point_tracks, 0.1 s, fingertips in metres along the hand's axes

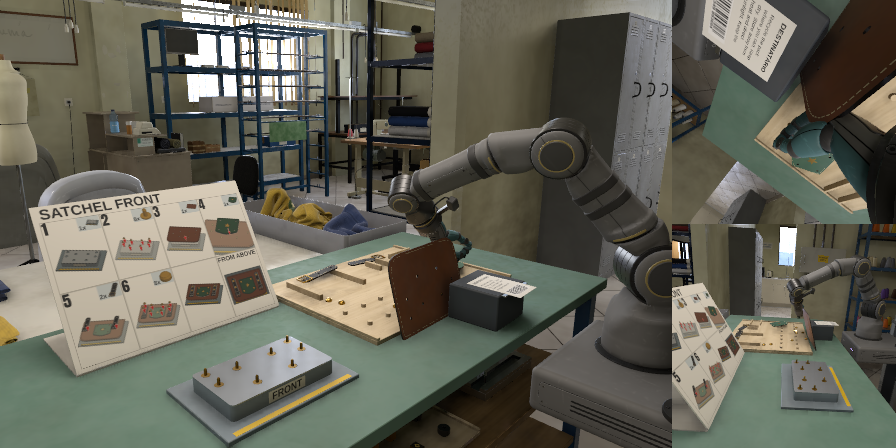R 299 43 1171, 84 -1 54, -8 99 13, 0, tips 15 43 103, 15 49 104, 4 57 105. Base. Camera 450, -1 -97 -24
0: (427.1, 243.6, 1.106)
1: (467.0, 237.7, 1.170)
2: (466.0, 246.4, 1.173)
3 thumb: (0.015, 0.043, 0.103)
4 index: (0.015, 0.049, 0.104)
5 middle: (0.004, 0.057, 0.105)
base: (0.000, 0.000, 0.000)

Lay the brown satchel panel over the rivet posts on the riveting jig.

0: (427.6, 246.0, 1.107)
1: (467.5, 238.9, 1.170)
2: (466.6, 247.5, 1.173)
3 thumb: (0.014, 0.055, 0.097)
4 index: (0.016, 0.036, 0.099)
